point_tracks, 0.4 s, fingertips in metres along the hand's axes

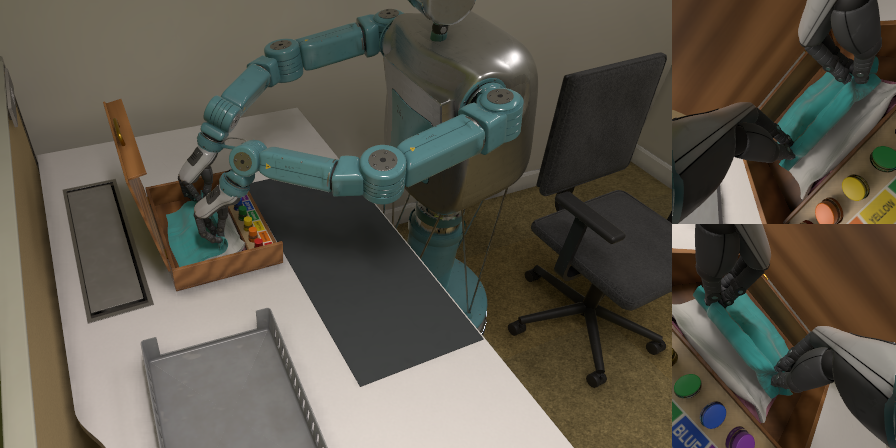R -329 -63 1420, 5 70 71, -83 43 -36, 0, tips 15 40 125, 21 53 126, 3 50 126. L -269 23 1323, 8 74 67, 96 -25 16, 0, tips 15 -45 125, 22 -54 127, 2 -50 125. Base. Camera 955, 5 -76 -65
0: (190.4, 159.6, 1.334)
1: (205.4, 195.7, 1.424)
2: (198.0, 199.1, 1.416)
3 thumb: (0.015, 0.040, 0.125)
4 index: (0.021, 0.053, 0.126)
5 middle: (0.003, 0.050, 0.126)
10: (206.1, 192.4, 1.243)
11: (222.4, 231.9, 1.325)
12: (213.8, 234.0, 1.322)
13 thumb: (0.015, -0.045, 0.125)
14 index: (0.022, -0.054, 0.127)
15 middle: (0.002, -0.050, 0.125)
base: (0.000, 0.000, 0.000)

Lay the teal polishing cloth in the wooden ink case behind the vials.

0: (193.1, 163.3, 1.342)
1: (210.0, 197.7, 1.433)
2: (202.8, 201.4, 1.426)
3 thumb: (0.019, 0.075, 0.108)
4 index: (0.019, 0.029, 0.115)
5 middle: (0.005, 0.037, 0.119)
10: (208.7, 195.8, 1.252)
11: (227.3, 233.9, 1.334)
12: (218.9, 236.4, 1.332)
13 thumb: (0.019, -0.079, 0.107)
14 index: (0.018, -0.027, 0.114)
15 middle: (0.004, -0.040, 0.119)
